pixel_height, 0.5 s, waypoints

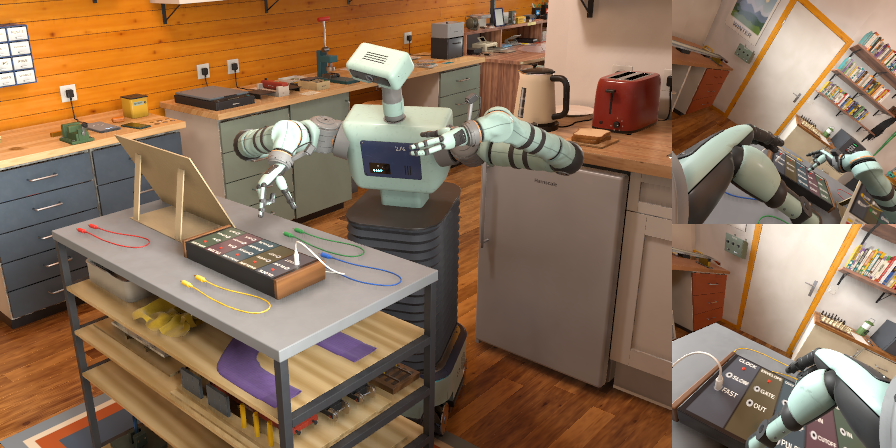R -167 590 1678, 21 93 -31, -79 -3 -62, 59, tips 13 -10 104, 13 87 104, 5 37 62. L 188 447 1738, -91 17 38, 36 -13 92, 81, tips 13 10 103, 18 -89 104, 3 -89 105. Base. Camera 748, -1 35 94, 100 4 0

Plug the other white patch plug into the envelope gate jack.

R274201160538500521501t499500500i500501500m500500500 L418141301500500500500 B500500500
